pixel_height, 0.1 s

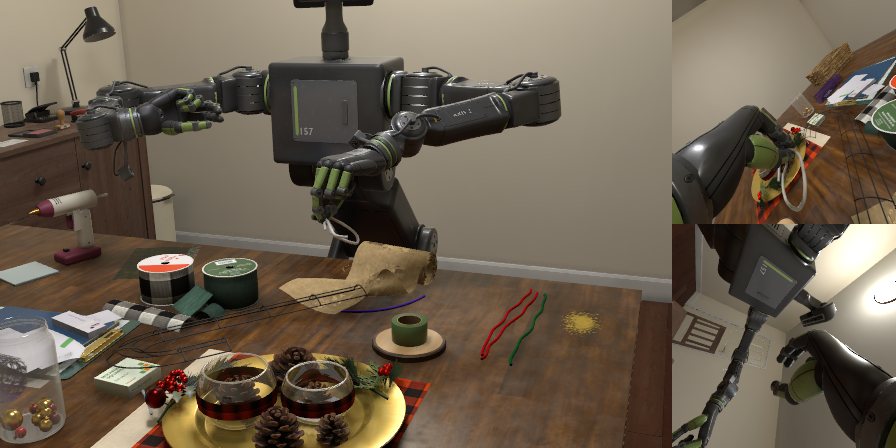R -254 262 1581, 93 1 -38, 37 -25 89, 29, tips 15 25 124, 24 69 125, 6 69 125, -10 40 66, -22 39 60. L -37 385 1319, -38 84 -38, 67 53 52, 0, tips 15 -37 126, 24 -49 125, 7 -50 126, -10 -40 62, -21 -39 57. Camera 580, -1 29 96, 100 3 0

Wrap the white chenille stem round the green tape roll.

R209118320540500483501t500500500i500500500m500499500r500500499l500500500 L348224185473494477500t500492498i498504498m499504498r500500500l500500500
